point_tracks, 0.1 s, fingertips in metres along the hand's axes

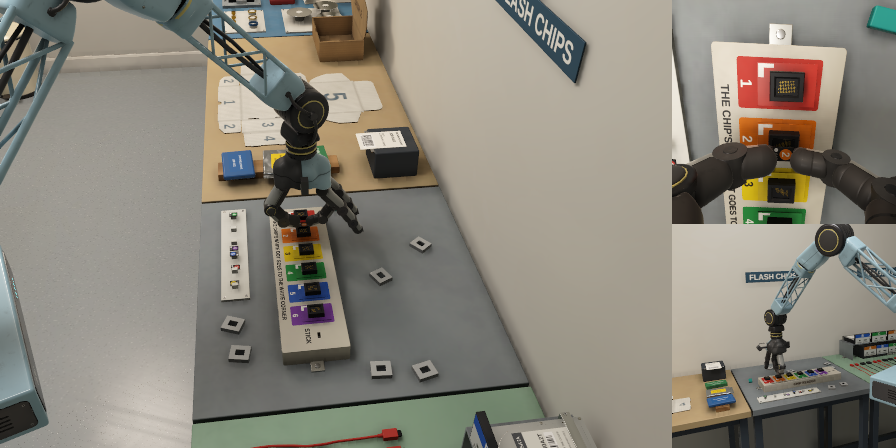R -69 -1 1341, -1 78 62, 99 -7 11, 11, tips 0 -19 158, 30 111 168, 0 15 160, -30 111 168. Camera 899, 1 -78 -62
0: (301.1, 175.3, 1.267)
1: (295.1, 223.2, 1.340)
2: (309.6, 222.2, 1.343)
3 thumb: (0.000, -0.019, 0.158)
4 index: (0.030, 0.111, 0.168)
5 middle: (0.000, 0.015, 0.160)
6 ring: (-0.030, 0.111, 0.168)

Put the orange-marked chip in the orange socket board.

0: (301.2, 176.4, 1.268)
1: (297.7, 224.1, 1.341)
2: (307.1, 223.3, 1.343)
3 thumb: (0.000, -0.017, 0.157)
4 index: (0.030, 0.111, 0.167)
5 middle: (0.000, 0.013, 0.158)
6 ring: (-0.030, 0.111, 0.167)
